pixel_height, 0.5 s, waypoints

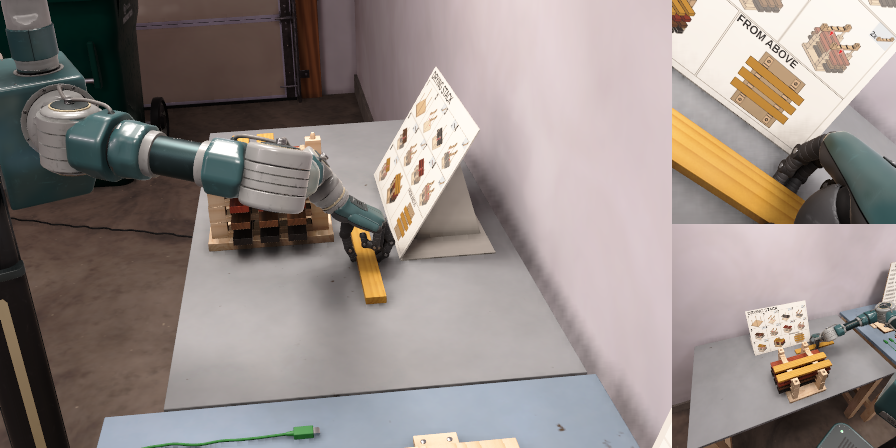R 24 779 1385, 0 100 1, 100 0 10, 32, tips 15 23 124, 24 70 125, 6 70 125, -10 40 63, -21 39 57. Base. Camera 796, -2 46 89, 100 5 0

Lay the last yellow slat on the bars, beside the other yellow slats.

R361210109500500500485t502528491i499486496m499485495r500501495l500501496 B500500500
